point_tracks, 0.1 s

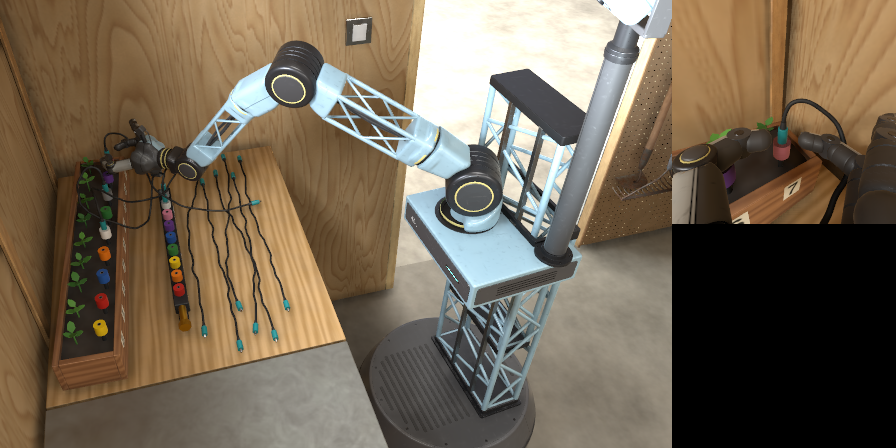R -652 -207 1804, -94 -13 31, 32 -62 71, 32, tips 0 -27 157, 30 121 160, 0 28 160, -30 124 157. Base. Camera 2073, 2 -75 -66
0: (144.9, 155.3, 1.767)
1: (104.6, 156.4, 1.785)
2: (114.8, 146.7, 1.822)
3: (0.000, -0.027, 0.157)
4: (0.030, 0.121, 0.160)
5: (0.000, 0.028, 0.160)
6: (-0.030, 0.124, 0.157)
base: (0.000, 0.000, 0.000)

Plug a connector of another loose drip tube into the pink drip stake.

0: (149.3, 144.5, 1.734)
1: (107.3, 152.3, 1.751)
2: (122.7, 137.8, 1.807)
3: (0.000, -0.039, 0.161)
4: (0.030, 0.126, 0.156)
5: (0.000, 0.045, 0.163)
